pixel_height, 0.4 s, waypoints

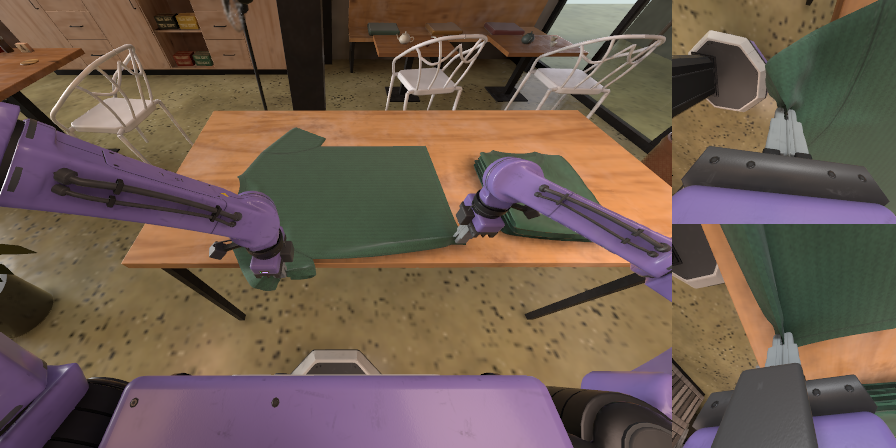R 335 507 320, 0 100 0, 0 0 100, 3. L -133 496 219, 0 100 1, 0 -1 100, 3. Base. Head 0 54. Camera 540, 0 81 58, 100 0 0

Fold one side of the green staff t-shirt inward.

R463243034500500500497 L277277050500500500497 B500500500
